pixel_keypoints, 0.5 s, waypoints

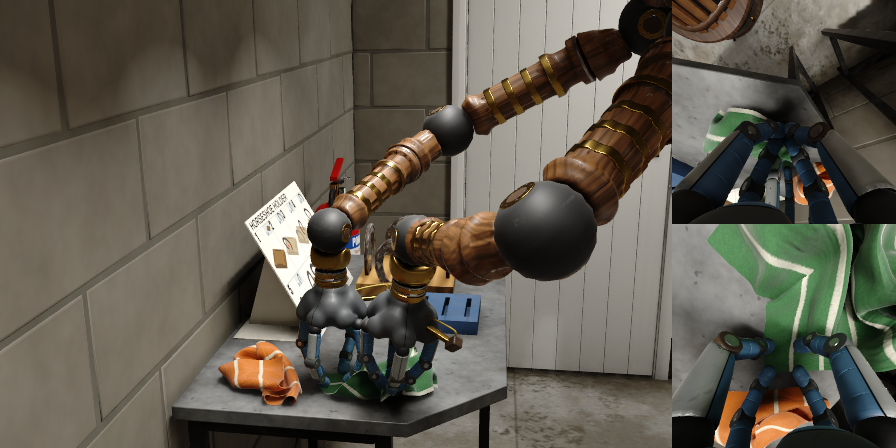R -4 284 1511, 3 97 26, -53 23 -81, 44, tips 0 -31 179, 32 0 179, 0 32 179, -31 0 178. L 99 276 1393, -11 89 45, -3 45 -89, 6, tips 0 12 180, 10 1 178, 0 -14 180, -15 -2 180. Base. Camera 682, -3 -97 -26

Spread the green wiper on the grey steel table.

R495634500503714496490728504t500508500i490500500m500492500r508500500 L565647500555737502555726498t500488494i490498494m500516491r516502491 B500501500
